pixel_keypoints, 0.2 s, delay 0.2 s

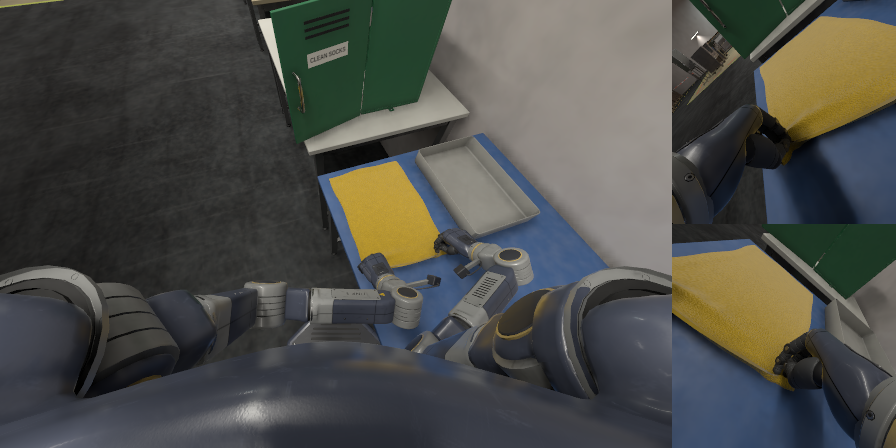R 346 85 749, -8 39 92, -33 -88 35, 0, tips 17 65 111, 24 44 120, 4 49 121, -12 52 121, -27 55 109. L 128 148 715, 1 36 93, 33 88 -34, 0, tips 17 -52 118, 20 -59 125, 4 -50 121, -12 -53 122, -28 -55 109. Base. Head 0 62. Camera 716, 0 -47 -88

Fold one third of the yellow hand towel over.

R623518500603540500600532500t498479513i498505506m500499504r500495500l500495500 L546556500540572500538563500t504474484i500526488m500504498r500501500l501502500 B500500500 E500499
